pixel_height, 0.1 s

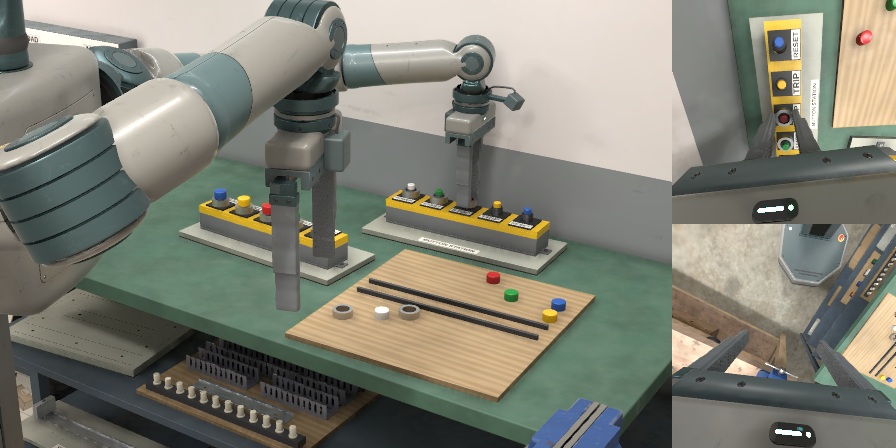R -34 509 1100, 0 100 0, 25 0 97, 128. L 238 736 1915, 0 100 0, -46 0 -89, 31. Base. Camera 820, 0 38 92, 100 0 0

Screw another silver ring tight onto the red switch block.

R306270311500500500500 L467197080500500500469 B500500500
